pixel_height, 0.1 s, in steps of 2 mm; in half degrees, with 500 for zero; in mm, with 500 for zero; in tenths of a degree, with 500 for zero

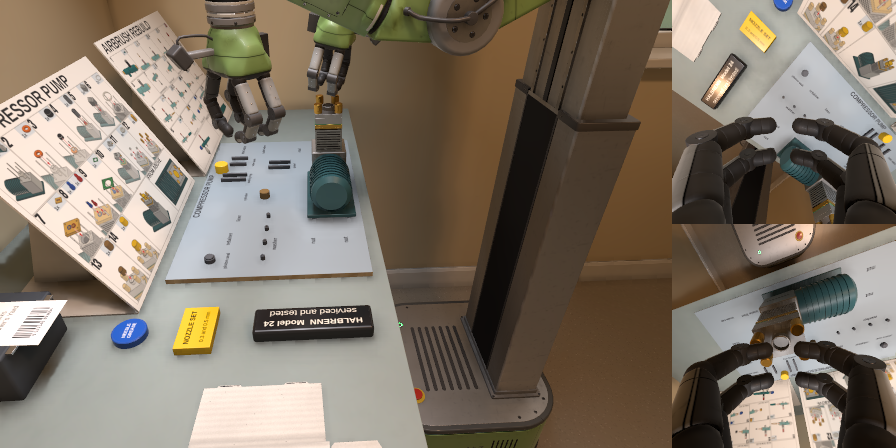R -20 260 874, -18 98 6, -23 2 -97, 20, tips 18 -18 131, 18 18 131, -18 19 131, -18 -19 130. L -131 244 601, 0 100 0, -69 0 73, 15, tips 19 15 131, 18 -16 131, -18 -15 130, -18 15 130. Base. Camera 1278, 0 55 84, 100 0 0

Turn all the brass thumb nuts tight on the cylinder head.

R320089509497446500499t500500500i500500500m500500500r500499500 L245136517t500500500i500500500m500501500r500500500
